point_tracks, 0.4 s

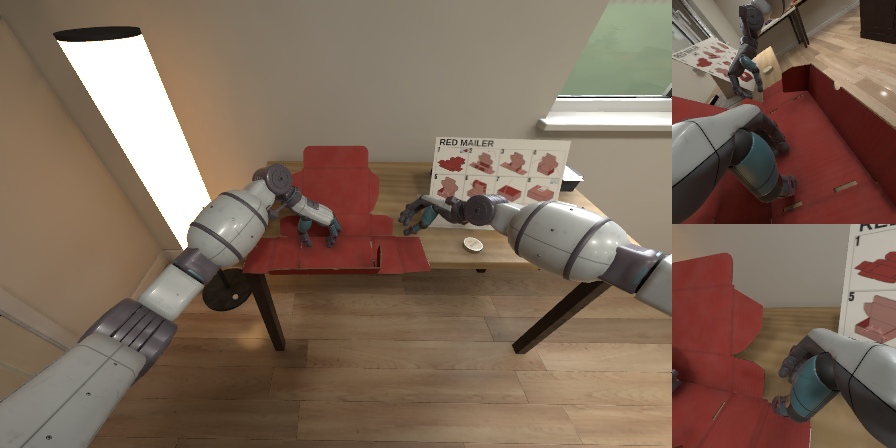R 236 3 865, -61 58 54, -1 -69 73, 34, tips 21 31 153, 30 85 154, 6 85 155. L -54 57 832, -1 75 67, -99 6 -8, 43, tips 21 -26 153, 30 -89 154, 6 -89 154. Base. Head 0 43. Camera 1411, 0 -73 -68
0: (435.1, 201.5, 0.801)
1: (407.4, 229.7, 0.846)
2: (404.0, 218.6, 0.885)
3: (0.021, 0.031, 0.153)
4: (0.030, 0.085, 0.154)
5: (0.006, 0.085, 0.155)
10: (316.7, 211.7, 0.752)
11: (308.3, 241.4, 0.829)
12: (327.9, 240.1, 0.834)
13: (0.021, -0.026, 0.153)
14: (0.030, -0.089, 0.154)
15: (0.006, -0.089, 0.154)
base: (0.000, 0.000, 0.000)
head: (0.000, 0.751)

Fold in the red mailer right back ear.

0: (434.9, 201.4, 0.803)
1: (407.2, 229.5, 0.847)
2: (403.8, 218.5, 0.886)
10: (316.1, 214.3, 0.758)
11: (307.8, 243.6, 0.836)
12: (328.0, 242.1, 0.841)
14: (0.030, -0.092, 0.155)
15: (0.006, -0.091, 0.155)
head: (0.001, 0.752)
